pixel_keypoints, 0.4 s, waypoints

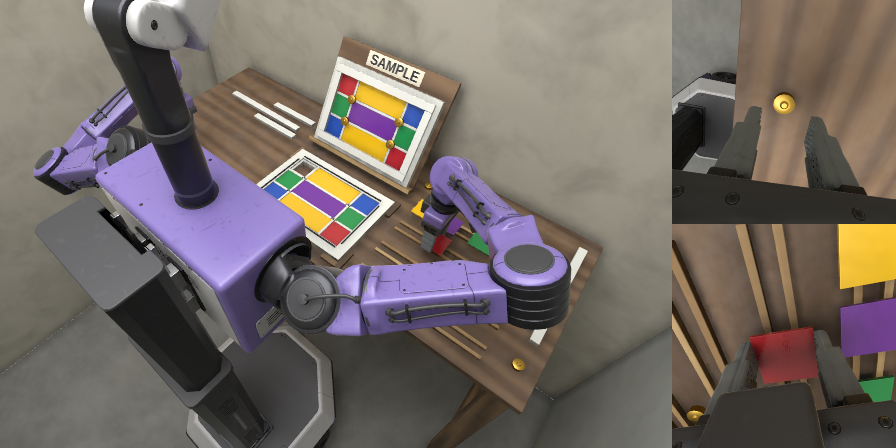R 239 33 970, 0 62 78, 63 -61 48, 54. L -436 -251 1153, 0 62 79, 63 -61 48, 41. Base. Camera 819, 0 -62 -79

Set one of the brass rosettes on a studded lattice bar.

R551409533537471536552449529 L337317500 B500500500
